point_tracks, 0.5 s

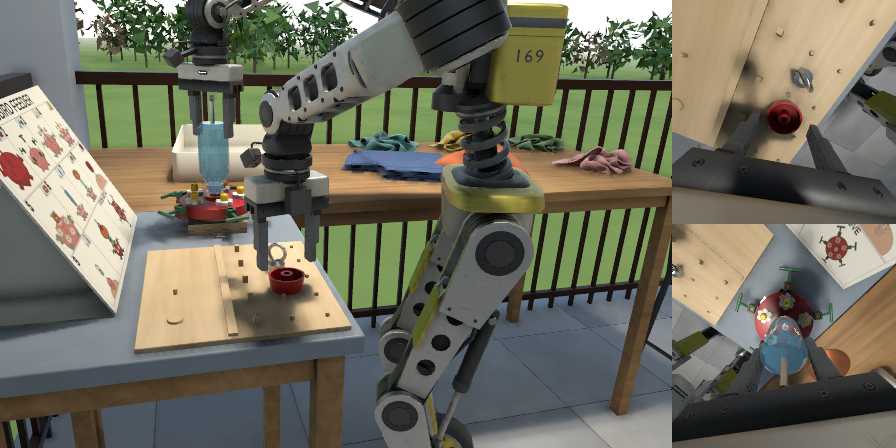R -233 -178 1029, -3 95 32, -93 -14 33, 57. L -72 48 795, -3 95 32, 86 -14 49, 66. Base. Camera 1163, 3 -95 -32
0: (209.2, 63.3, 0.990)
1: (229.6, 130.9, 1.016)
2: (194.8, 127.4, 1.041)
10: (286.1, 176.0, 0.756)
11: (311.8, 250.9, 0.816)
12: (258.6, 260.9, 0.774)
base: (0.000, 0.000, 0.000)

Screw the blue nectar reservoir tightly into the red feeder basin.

0: (209.1, 63.8, 0.990)
1: (232.7, 131.8, 1.015)
2: (191.5, 127.7, 1.043)
10: (286.1, 176.0, 0.756)
11: (311.8, 251.0, 0.816)
12: (258.6, 261.0, 0.774)
